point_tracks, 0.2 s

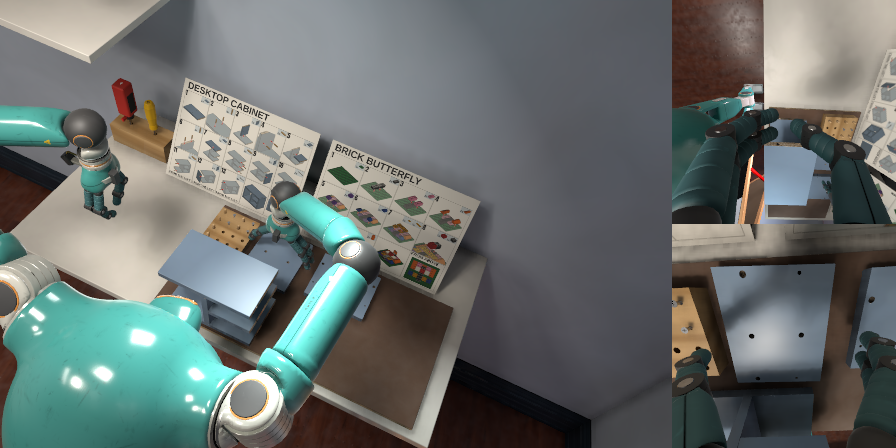R -149 72 1431, -14 58 80, 90 40 -14, 126, tips 0 -88 138, 12 86 139, -12 86 139. L -489 -42 1161, -14 57 81, 40 -72 57, 12, tips 0 16 145, 12 -14 147, -12 -14 146. Base. Camera 1284, 13 -58 -80
0: (282.2, 223.8, 1.334)
1: (255.7, 238.5, 1.441)
2: (304.1, 260.8, 1.421)
3: (0.000, -0.088, 0.138)
4: (0.012, 0.086, 0.139)
5: (-0.012, 0.086, 0.139)
10: (98.5, 168.2, 1.063)
11: (115.5, 198.8, 1.170)
12: (106.0, 209.2, 1.152)
13: (0.000, 0.016, 0.145)
14: (0.012, -0.014, 0.147)
15: (-0.012, -0.014, 0.146)
base: (0.000, 0.000, 0.000)

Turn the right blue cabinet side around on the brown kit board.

0: (282.2, 224.5, 1.337)
1: (255.7, 239.1, 1.443)
2: (304.0, 261.3, 1.423)
3: (0.000, -0.087, 0.138)
10: (98.6, 168.2, 1.063)
11: (115.5, 198.8, 1.170)
12: (106.1, 209.1, 1.152)
13: (0.000, 0.015, 0.145)
14: (0.012, -0.014, 0.146)
